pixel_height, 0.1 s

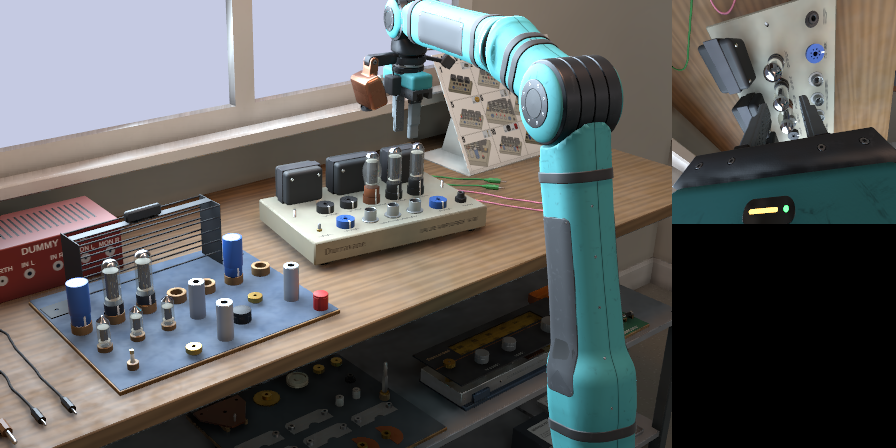R 145 557 1782, 0 100 0, 49 0 -87, 42. Camera 762, 0 40 92, 100 -1 0

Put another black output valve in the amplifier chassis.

R381135203500498500500
